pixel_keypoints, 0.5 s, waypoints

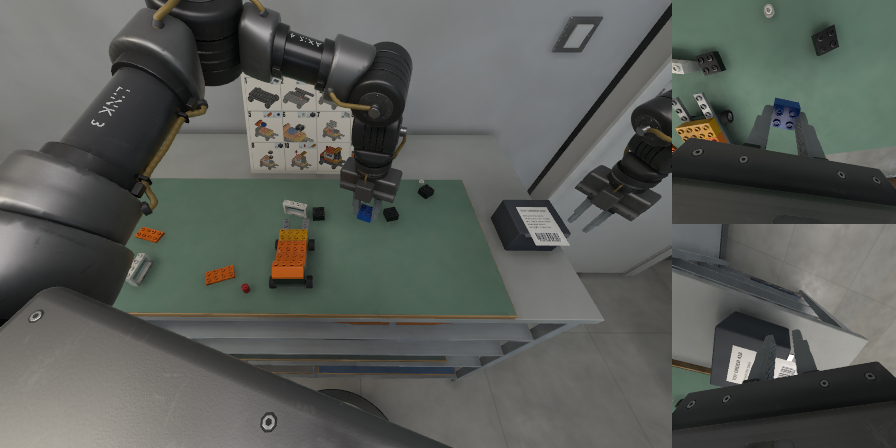R 563 -5 623, 0 62 78, 54 66 -53, 23. L 67 -27 606, 0 62 79, 92 31 -25, 30. Base. Head 19 52. Camera 583, 0 -62 -78

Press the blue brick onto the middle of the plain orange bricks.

R786438500734487500753505500 L568463373561527399551522389
